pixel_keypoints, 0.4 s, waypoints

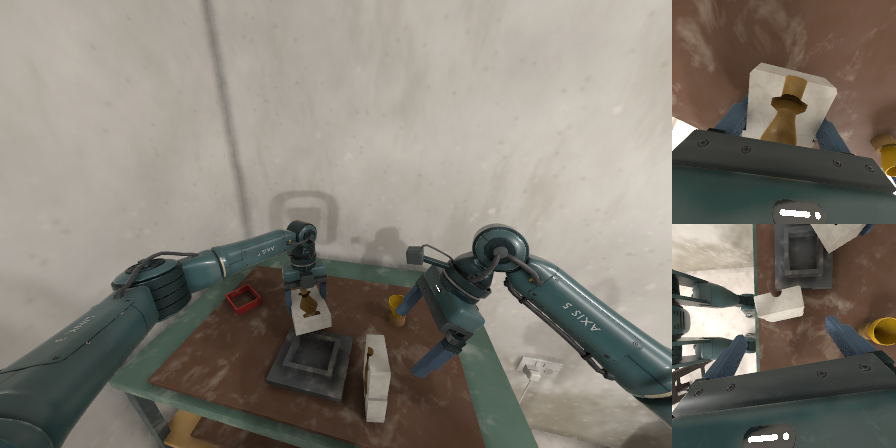R 133 198 398, -47 80 38, 4 -41 91, 110. L -81 225 622, 3 96 27, 95 -11 29, 80. Base. Camera 538, 0 -91 -41

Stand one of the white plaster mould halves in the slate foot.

R618595500585719499565623499 L442564439476603460446616522 B500500500
